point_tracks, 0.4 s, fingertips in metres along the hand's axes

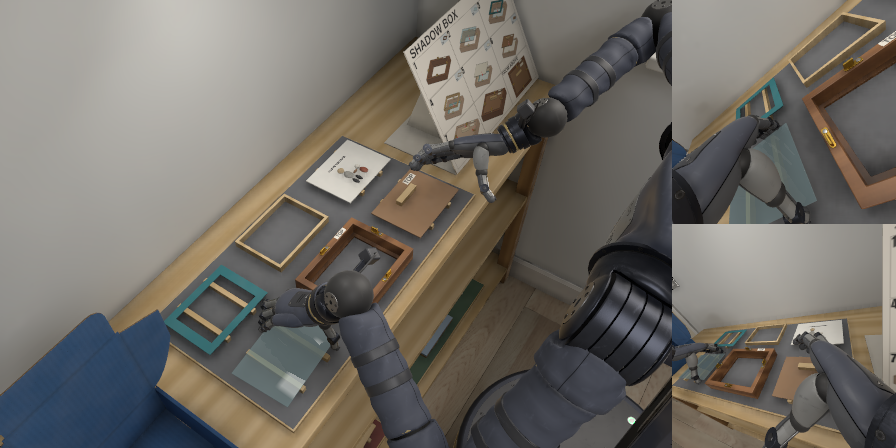R 215 -70 1193, -45 89 2, -81 -42 41, 96, tips 15 -36 106, 21 130 107, 4 130 108, -13 131 105, -31 125 83. L -59 189 1113, 2 68 74, 86 36 -36, 96, tips 15 19 119, 21 -112 121, 4 -111 122, -13 -111 119, -28 -104 103. Camera 1789, -4 -65 -76
0: (475.5, 130.3, 1.190)
1: (474.6, 198.5, 1.169)
2: (420.9, 174.8, 1.216)
3 thumb: (0.015, -0.036, 0.106)
4 index: (0.021, 0.130, 0.107)
5 middle: (0.004, 0.130, 0.108)
6 ring: (-0.013, 0.131, 0.105)
7 little: (-0.031, 0.125, 0.083)
10: (297.7, 288.6, 1.024)
11: (329.8, 342.9, 1.092)
12: (275.3, 315.3, 1.133)
13 thumb: (0.015, 0.019, 0.119)
14 index: (0.021, -0.112, 0.121)
15 middle: (0.004, -0.111, 0.122)
16 ring: (-0.013, -0.111, 0.119)
17 little: (-0.028, -0.104, 0.103)

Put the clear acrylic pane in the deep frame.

0: (475.5, 130.2, 1.190)
1: (474.6, 198.4, 1.169)
2: (420.8, 174.7, 1.216)
4 index: (0.021, 0.129, 0.108)
10: (283.2, 296.7, 0.989)
11: (327.5, 337.3, 1.070)
12: (272.2, 309.7, 1.113)
13 thumb: (0.014, 0.013, 0.121)
14 index: (0.021, -0.104, 0.124)
15 middle: (0.004, -0.108, 0.123)
16 ring: (-0.012, -0.111, 0.119)
17 little: (-0.028, -0.103, 0.103)
